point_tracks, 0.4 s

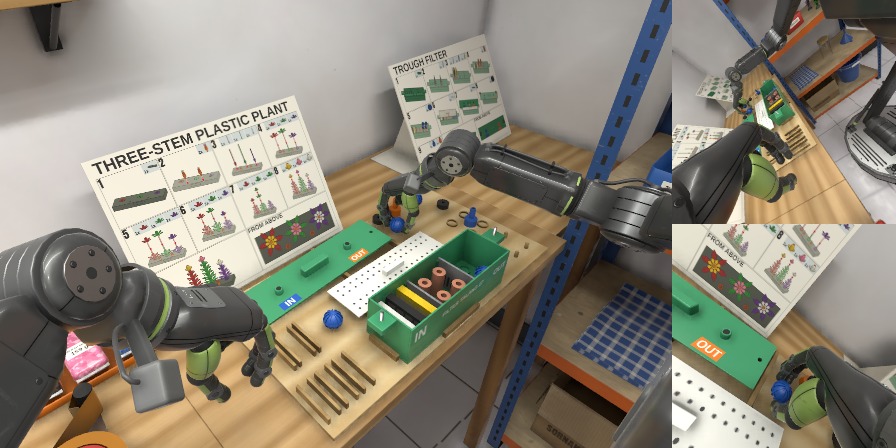R 129 -1 963, 1 81 58, -71 -41 58, 28, tips 15 26 124, 24 68 125, 6 70 125, -10 40 62, -21 39 56. L -101 162 474, 1 81 59, -73 41 -54, 20, tips 15 -30 124, 24 -64 126, 6 -65 126, -10 -40 66, -21 -39 60. Base. Camera 614, 0 -80 -60
0: (400.8, 172.4, 0.893)
1: (405.7, 227.3, 0.949)
2: (387.8, 218.0, 0.977)
3: (0.015, 0.026, 0.124)
4: (0.024, 0.068, 0.125)
5: (0.006, 0.070, 0.125)
6: (-0.010, 0.040, 0.062)
7: (-0.021, 0.039, 0.056)
10: (218.4, 297.0, 0.403)
11: (219.9, 391.3, 0.464)
12: (252.7, 368.5, 0.485)
13: (0.015, -0.030, 0.124)
14: (0.024, -0.064, 0.126)
15: (0.006, -0.065, 0.126)
16: (-0.010, -0.040, 0.066)
17: (-0.021, -0.039, 0.060)
base: (0.000, 0.000, 0.000)

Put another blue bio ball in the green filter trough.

0: (410.7, 159.2, 0.852)
1: (421.3, 214.2, 0.912)
2: (404.6, 213.4, 0.922)
3: (0.016, 0.033, 0.122)
4: (0.023, 0.063, 0.124)
5: (0.006, 0.065, 0.124)
6: (-0.010, 0.040, 0.059)
7: (-0.020, 0.040, 0.054)
10: (218.9, 296.9, 0.403)
11: (220.3, 391.2, 0.463)
12: (253.0, 368.5, 0.485)
13: (0.015, -0.029, 0.124)
14: (0.024, -0.063, 0.126)
